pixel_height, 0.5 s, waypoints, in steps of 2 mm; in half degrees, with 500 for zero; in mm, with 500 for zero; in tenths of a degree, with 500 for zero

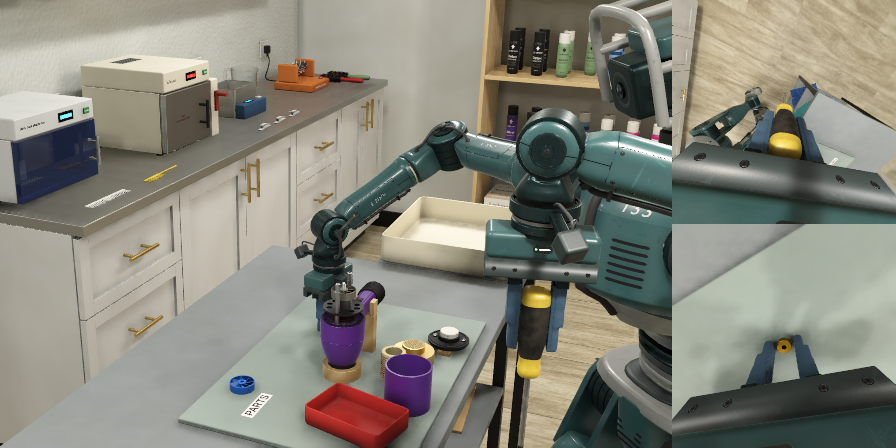R -3 778 1597, 0 100 0, 56 0 83, 27. L 214 407 811, 0 100 -1, -99 0 16, 29. Base. Camera 1622, 1 33 94, 100 -2 0

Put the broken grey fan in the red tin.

R327298448 L531335607500500500472
